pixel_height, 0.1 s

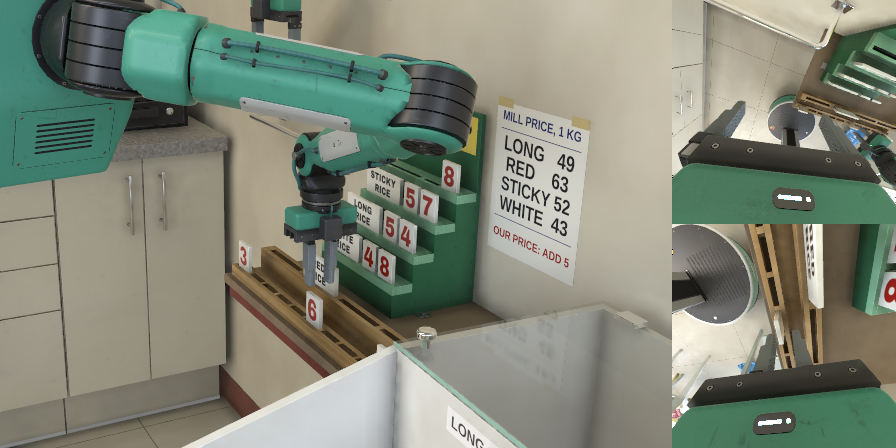R -13 572 1452, -1 100 0, 88 1 48, 24. L -114 275 1884, 0 100 0, 62 0 -78, 110. Base. Camera 675, 1 31 95, 100 -2 0

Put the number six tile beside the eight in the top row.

R314281096500500500500 L274056400 B500500500
